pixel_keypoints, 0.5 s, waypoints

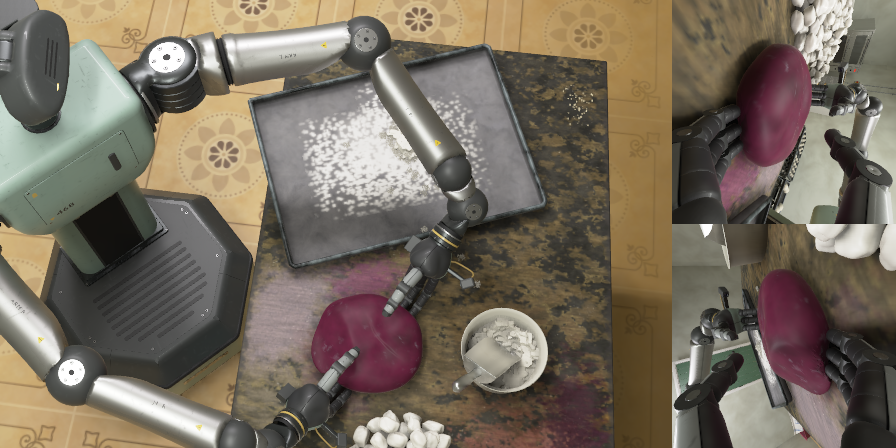R 15 275 1817, 58 -48 65, -26 65 71, 96, tips 0 -57 145, 23 56 147, 0 57 146, -23 57 146. L 116 158 1861, -56 82 14, -29 -3 -96, 97, tips 0 57 145, 23 -57 146, 0 -57 145, -23 -57 146. Camera 1848, -2 -38 -93

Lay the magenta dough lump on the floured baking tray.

R477760507523677504510719503t500499500i500501500m500499501r500498502 L587563498543639496554638491t500501500i500501502m500502503r500501500
